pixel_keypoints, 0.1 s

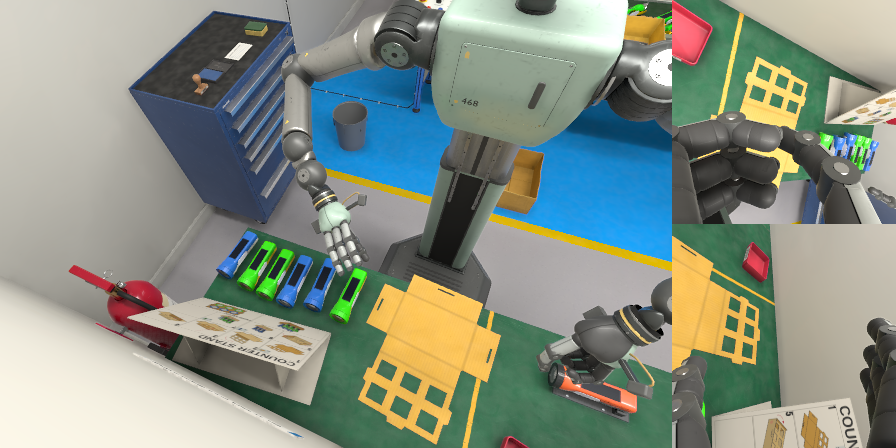R 49 85 832, 47 87 -13, -32 4 -95, 126, tips 0 -75 145, 23 74 147, 0 74 147, -23 74 147. L 390 261 649, -52 62 59, -85 -43 -30, 0, tips 0 0 145, 23 -11 109, 0 -11 108, -23 -11 109. Base. Camera 1872, -8 -54 -84

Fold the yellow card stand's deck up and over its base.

R509514503535571516531588512t500500500i500500500m500500500r500500500 L761685550700723546706724551t500501500i500500500r500500500 B500500500
